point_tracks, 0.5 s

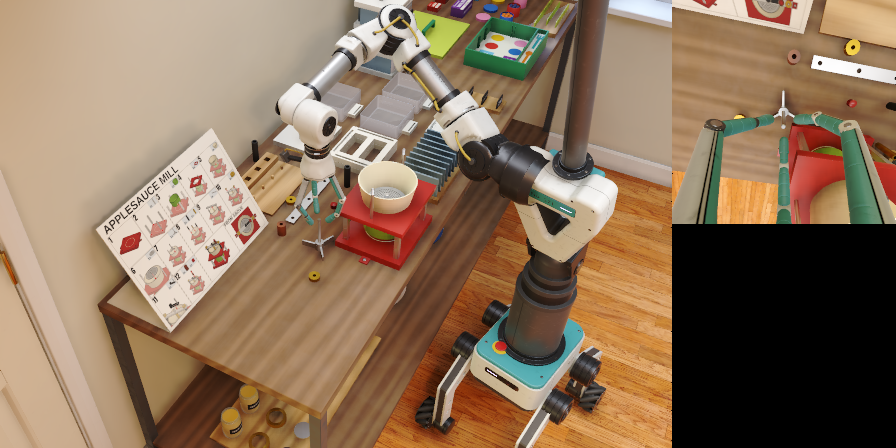R -43 -19 1804, 0 72 69, 75 -45 48, 35, tips 0 -24 199, 20 12 199, -21 12 199. Base. Camera 2119, 0 -73 -69
0: (316.9, 178.7, 1.722)
1: (309.2, 220.5, 1.791)
2: (326.0, 210.6, 1.818)
3: (0.000, -0.024, 0.199)
4: (0.020, 0.012, 0.199)
5: (-0.021, 0.012, 0.199)
base: (0.000, 0.000, 0.000)

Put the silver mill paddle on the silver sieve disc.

0: (317.6, 204.4, 1.777)
1: (310.2, 244.1, 1.847)
2: (326.4, 234.0, 1.873)
4: (0.021, 0.012, 0.199)
